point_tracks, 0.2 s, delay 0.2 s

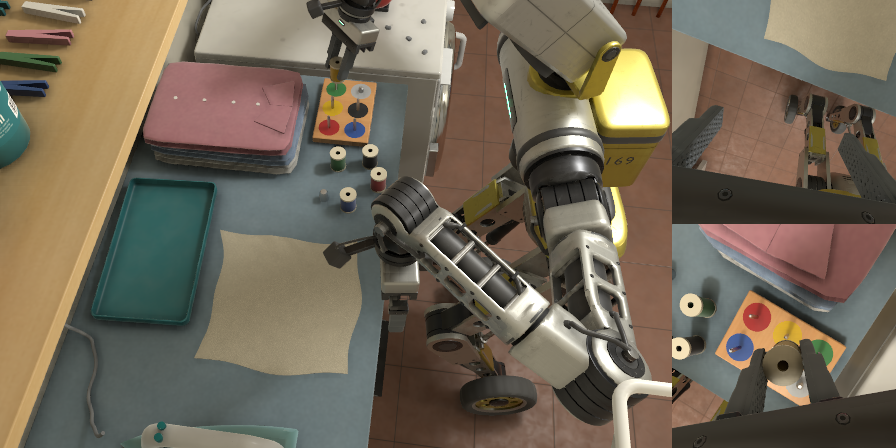R 2 -311 1322, -26 66 71, -57 -69 44, 31. L 84 91 963, 2 52 85, 0 -85 52, 110. Base. Camera 1089, -2 -52 -85
0: (352.6, 13.7, 1.237)
1: (343.5, 74.4, 1.311)
2: (328.9, 59.5, 1.333)
10: (398.1, 245.0, 0.861)
11: (391.0, 247.0, 0.997)
12: (395.3, 327.8, 0.929)
base: (0.000, 0.000, 0.000)

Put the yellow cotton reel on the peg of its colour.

0: (348.2, 23.7, 1.250)
1: (338.2, 82.1, 1.325)
2: (326.1, 69.5, 1.344)
10: (398.2, 244.8, 0.861)
11: (391.0, 246.9, 0.997)
12: (395.3, 327.7, 0.929)
